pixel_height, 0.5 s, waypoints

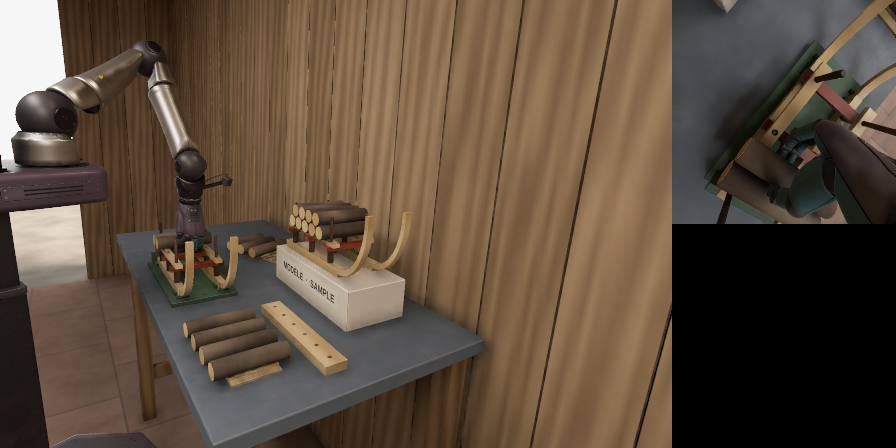R -411 355 1155, -42 67 60, 37 74 -56, 30, tips 15 24 124, 23 70 125, 6 70 125, -10 43 56, -22 42 51. Base. Camera 465, 1 24 97, 100 -4 0

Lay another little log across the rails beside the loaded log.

R190237114500500500510t500494500i500507500m500506500r500499500l500500500 B500500500
